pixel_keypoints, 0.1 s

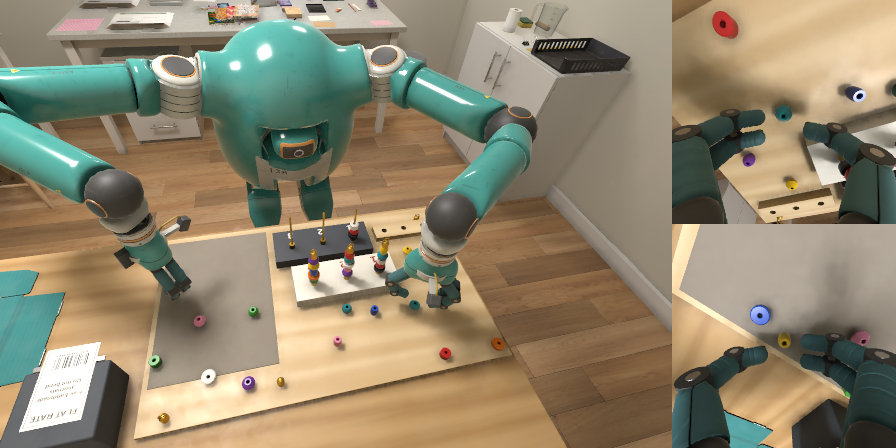R -330 115 655, -4 67 74, 78 48 -39, 31, tips 0 -25 129, 12 24 131, -12 24 130. L 161 148 661, -3 67 74, -98 -16 11, 37, tips 0 28 129, 12 -26 131, -12 -26 130. Base. Camera 622, 5 -67 -74

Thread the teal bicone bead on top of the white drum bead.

R309529499323575501340598497t500500500i500500500m500500500 L594556500564605500596613499t500500500i500500500m500500500
